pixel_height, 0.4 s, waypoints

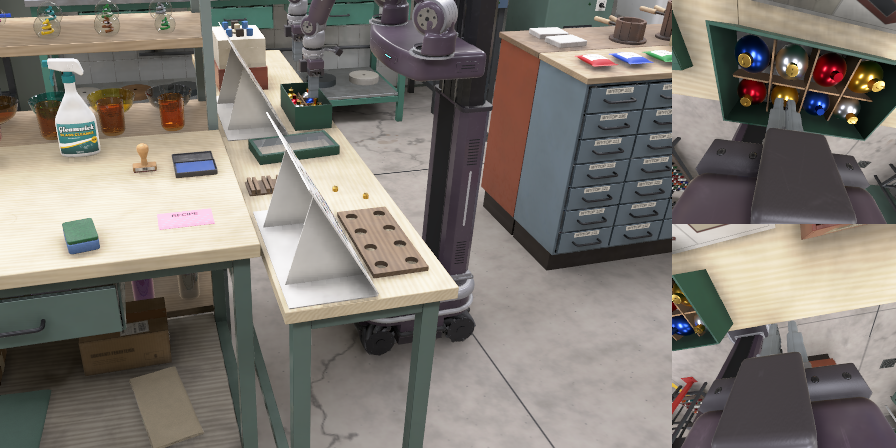R -122 709 2479, 0 100 1, -27 -1 96, 13. L -57 750 2201, 1 100 -1, -26 1 96, 4. Base. Camera 841, 1 49 87, 100 -2 0

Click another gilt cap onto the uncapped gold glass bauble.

R296056132 L312094086500500500496
